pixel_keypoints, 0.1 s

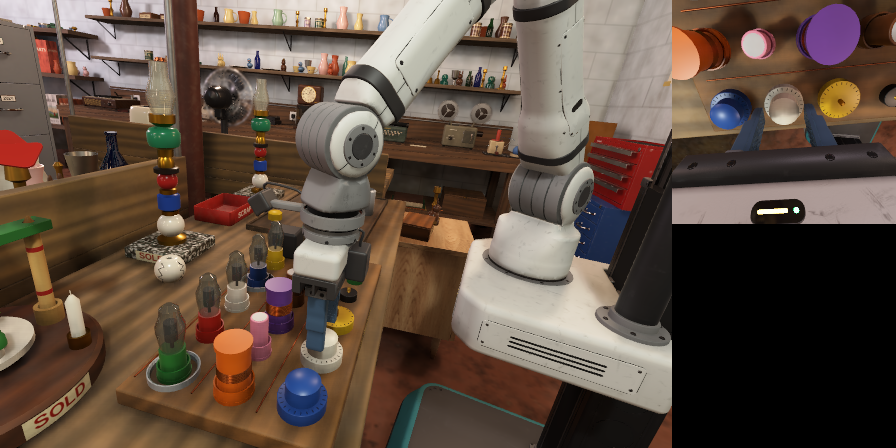R -16 124 426, -9 93 35, 25 -32 92, 47. Camera 340, 9 -93 -35

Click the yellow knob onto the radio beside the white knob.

R494456497477619492494577502
